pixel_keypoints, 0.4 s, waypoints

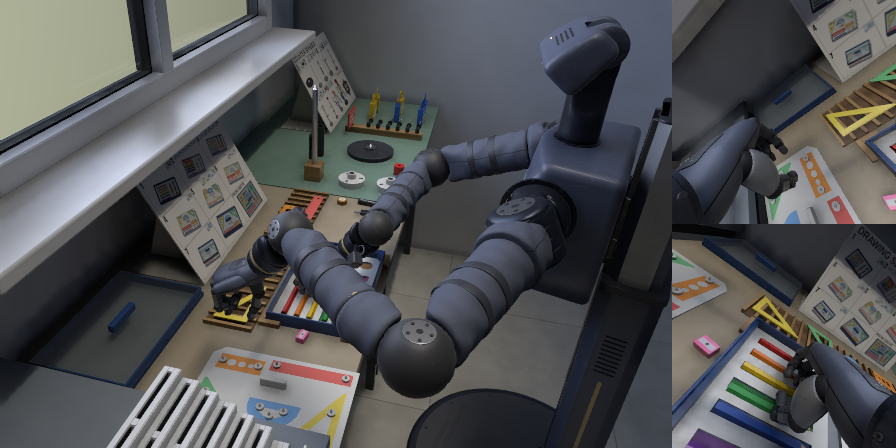R -43 166 1278, -11 89 45, -96 -21 17, 11, tips 18 28 106, 18 64 108, 7 44 71, -10 41 63, -22 40 56. L -175 158 1047, -3 85 52, 97 15 -19, 16, tips 15 -25 124, 15 -69 125, 6 -43 74, -10 -40 66, -21 -39 59. Base. Camera 816, 3 -85 -52

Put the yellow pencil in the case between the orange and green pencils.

R487530492491603492473599492t499501501i500500500m500500502r500500502l501500503 L399547500412631500395626500t500500500i500500500m500500500r500500500l500500500
